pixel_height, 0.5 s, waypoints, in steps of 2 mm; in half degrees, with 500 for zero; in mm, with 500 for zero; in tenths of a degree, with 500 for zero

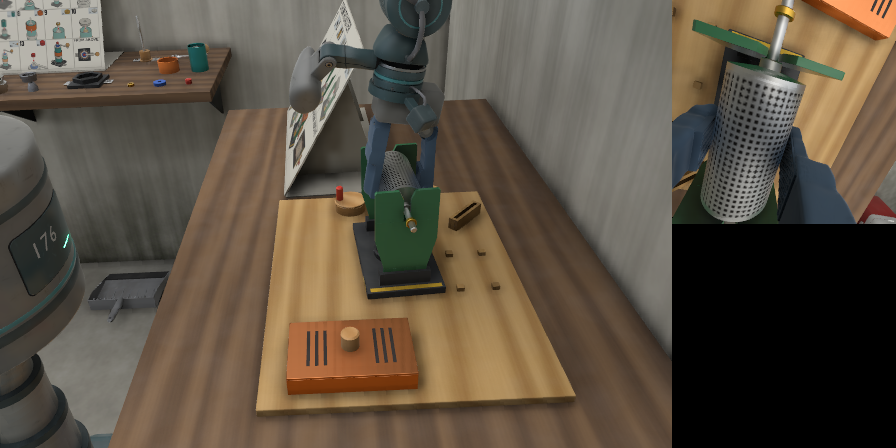R 43 382 673, -17 99 -2, -98 -17 -10, 57. Base. Camera 1362, -2 55 84, 100 4 0

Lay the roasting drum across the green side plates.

R376191485500500500489
